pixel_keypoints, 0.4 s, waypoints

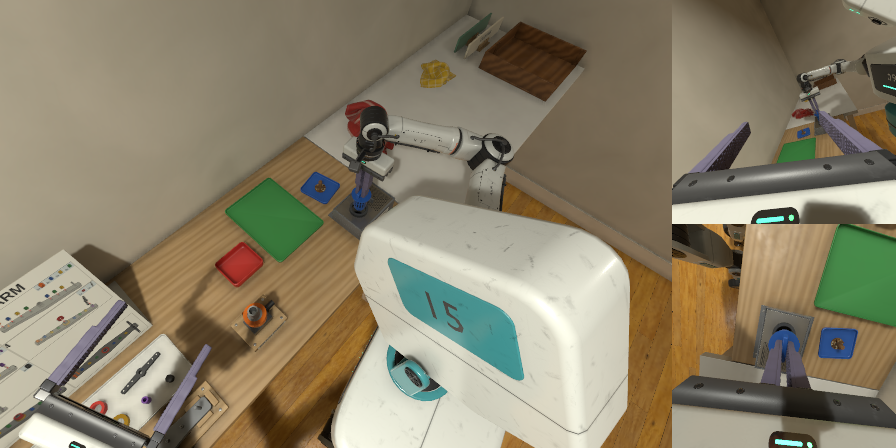R 76 -97 995, -4 51 86, -80 -54 28, 9. L -259 160 505, 37 -75 54, 85 51 12, 128. Base. Camera 961, 4 -51 -86

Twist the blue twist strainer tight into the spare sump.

R529421532527461530521457527 L266787500 B500500500
